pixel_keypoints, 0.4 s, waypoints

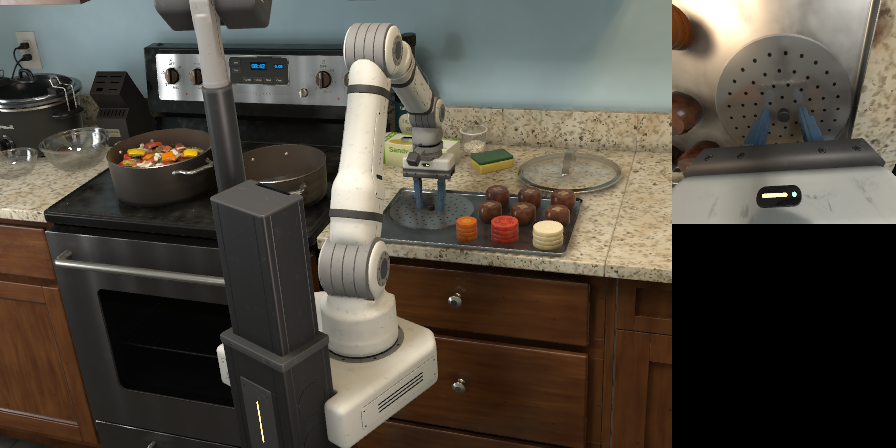R 220 -47 2149, 9 90 42, -93 -8 36, 41. Base. Camera 923, -10 -90 -43

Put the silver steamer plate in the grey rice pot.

R591397500597469503588468497 B500500500
